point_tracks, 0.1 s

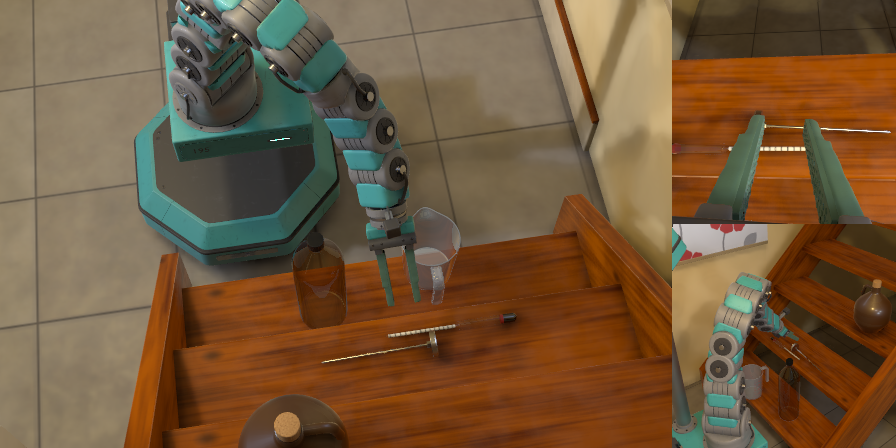R 117 126 1805, 19 94 29, -98 17 11, 34. Camera 1812, -3 -45 -89
0: (390.1, 230.9, 1.771)
1: (417.9, 292.9, 1.802)
2: (387.0, 297.9, 1.808)

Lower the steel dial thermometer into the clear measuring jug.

0: (405.2, 236.5, 1.811)
1: (432.2, 297.6, 1.839)
2: (401.9, 302.8, 1.844)
